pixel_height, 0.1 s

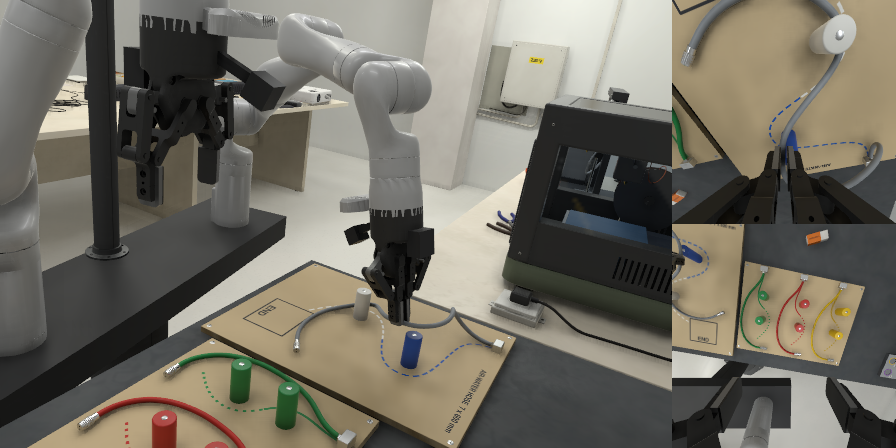R -132 155 494, 0 100 0, -34 0 -94, 85. L 136 363 674, 17 97 -18, 73 0 68, 6. Camera 447, 4 34 94, 99 -12 0

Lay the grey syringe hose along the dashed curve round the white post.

R181180293500500500500 L394323083494507495494
